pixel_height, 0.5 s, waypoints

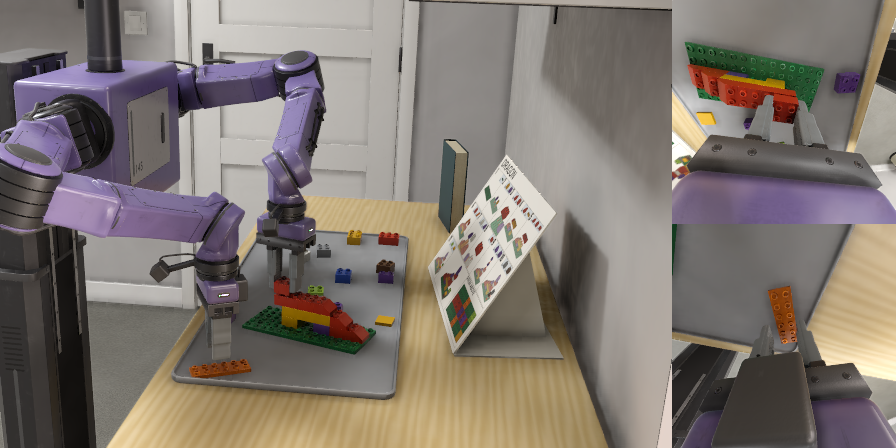R -171 603 1212, 0 100 0, 34 0 -94, 35. L -74 563 1392, 0 100 1, -90 -1 43, 31. Base. Camera 655, 1 31 95, 100 -3 0

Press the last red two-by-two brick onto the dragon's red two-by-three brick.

R217344052 L285289077500500500469 B500500500
